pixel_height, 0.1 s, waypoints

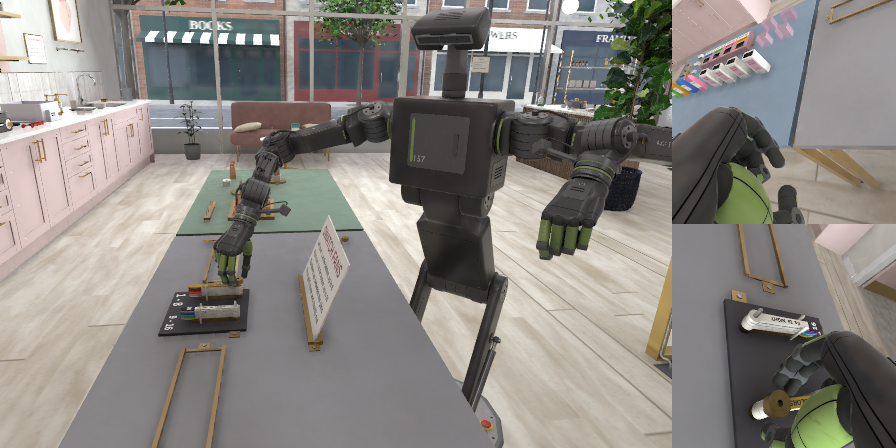R -237 499 1043, -1 100 1, -45 0 -89, 33, tips 15 23 124, 23 70 125, 7 70 125, -10 40 66, -22 39 59. L 371 294 707, 0 100 -1, 74 1 68, 8, tips 17 -30 107, 18 -64 108, 7 -43 74, -10 -40 66, -22 -39 60. Base. Camera 561, 1 32 95, 100 -2 0

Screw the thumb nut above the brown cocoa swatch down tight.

R237276063500452499501t500499500i500500500m500499500r500500500l501500500 L552258267500500500499t500500500i500500500m500500500r500500500l501500500 B500500500
